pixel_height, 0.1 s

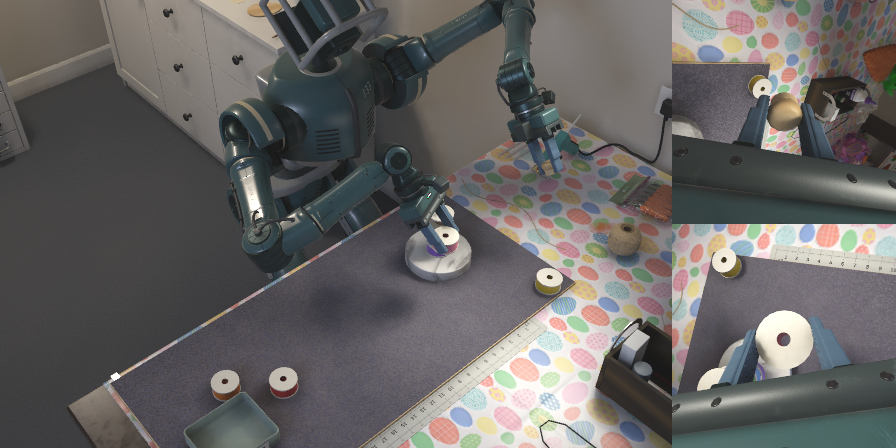R 196 1134 1192, 53 80 -27, -46 1 -89, 54. L 426 1065 1332, 37 79 -48, 49 -61 -63, 32. Base. Camera 1306, -2 67 74, 100 3 0

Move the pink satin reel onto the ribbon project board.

R445263125500505500494 L549166241500500500489 B500500500
